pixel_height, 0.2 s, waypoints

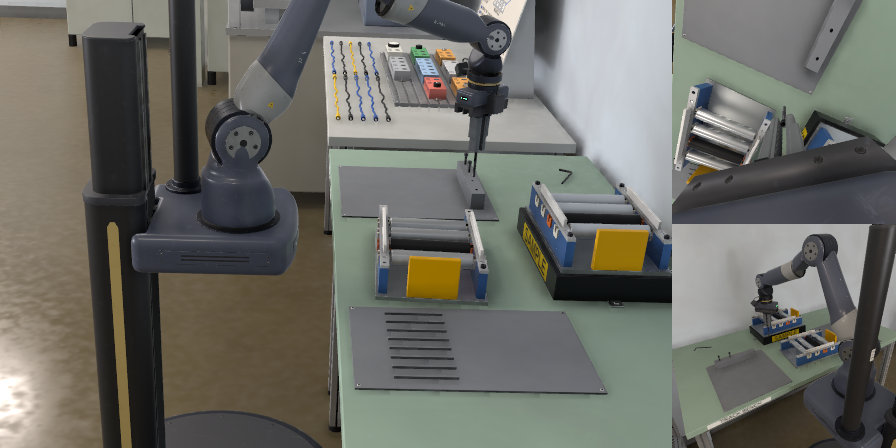R 311 578 1760, 0 100 1, 75 0 67, 9. Base. Camera 756, 2 40 92, 100 -4 0

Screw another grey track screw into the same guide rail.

R475150178500453499492 B500500500
